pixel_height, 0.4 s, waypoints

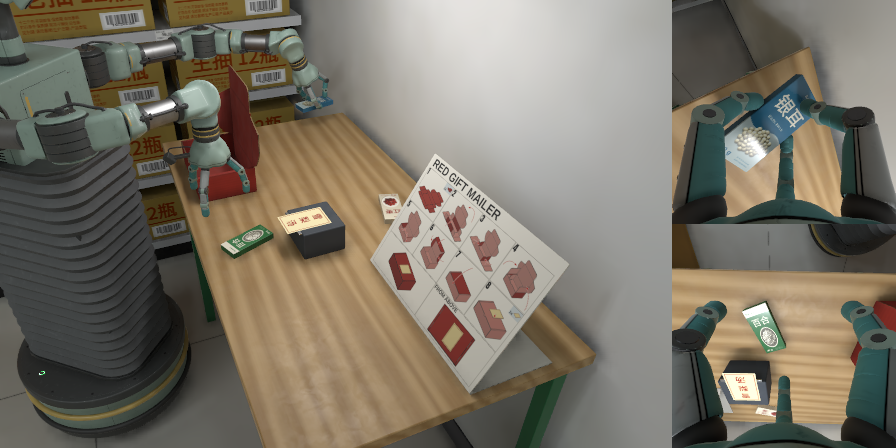R -290 690 1096, 0 100 -2, 11 2 99, 136, tips 0 -76 147, 66 38 147, -65 38 147. L -63 738 1803, 37 90 23, 76 -44 47, 52, tips 0 29 145, 33 -15 146, -33 -14 146. Base. Camera 828, 0 58 82, 100 0 0

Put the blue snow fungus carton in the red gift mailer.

R214193138500500500501t500500500i500500500m500500500 L317099090500500500485t500500500i489502498m511502498 B502487510
